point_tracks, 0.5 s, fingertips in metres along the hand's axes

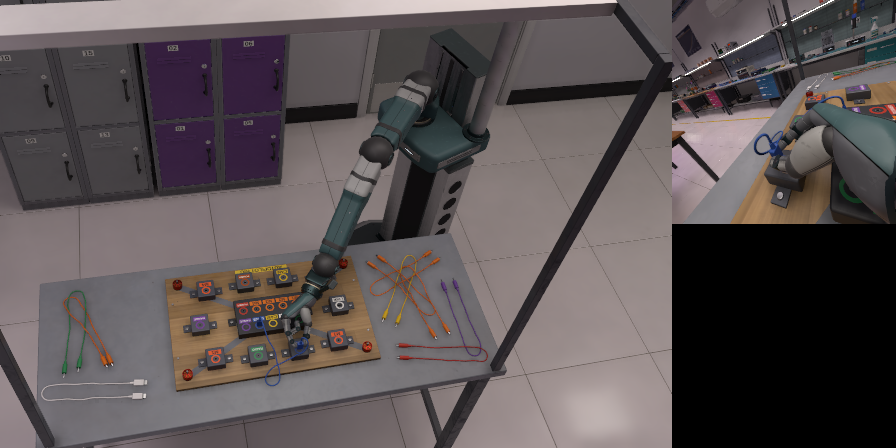R -102 333 2033, 16 98 -13, -96 12 -26, 3, tips 14 34 124, 16 60 125, 6 45 63. Base. Camera 1846, 10 -63 -77
0: (292.1, 299.2, 2.049)
1: (302.6, 341.0, 2.036)
2: (294.5, 342.4, 2.030)
3 thumb: (0.014, 0.034, 0.124)
4 index: (0.016, 0.060, 0.125)
5 middle: (0.006, 0.045, 0.063)
base: (0.000, 0.000, 0.000)

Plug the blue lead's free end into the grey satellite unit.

0: (291.9, 301.2, 2.066)
1: (301.4, 342.8, 2.039)
2: (294.5, 343.7, 2.034)
3 thumb: (0.017, 0.058, 0.115)
4 index: (0.020, 0.037, 0.115)
